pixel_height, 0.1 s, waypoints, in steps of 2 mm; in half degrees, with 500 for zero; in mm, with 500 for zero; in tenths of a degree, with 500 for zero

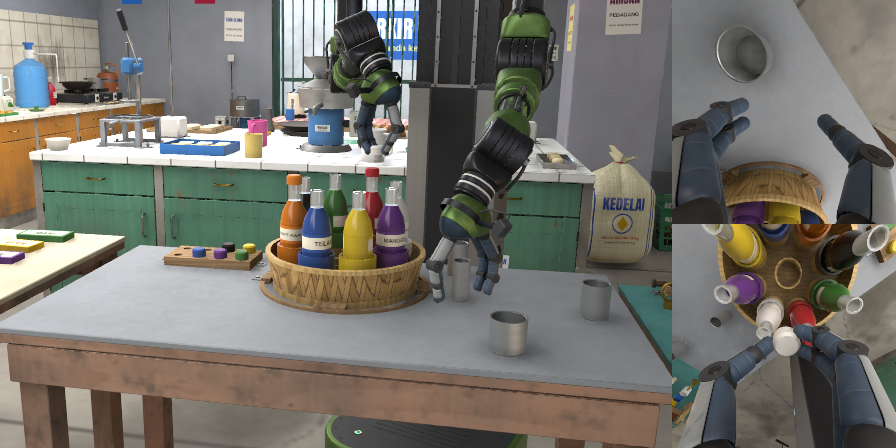R 89 167 1419, -1 100 0, -70 -1 72, 19, tips 0 -18 144, 12 19 146, -12 19 146. L 208 352 1075, 0 100 0, -84 0 -54, 76, tips 0 47 146, 12 -46 147, -12 -46 147. Base. Camera 1210, 0 23 97, 100 -1 0

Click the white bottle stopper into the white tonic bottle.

R396162506499495500485t500527487i500474488m500478490 L461287429500501500501t500500500i500500499m500499500 B500500500
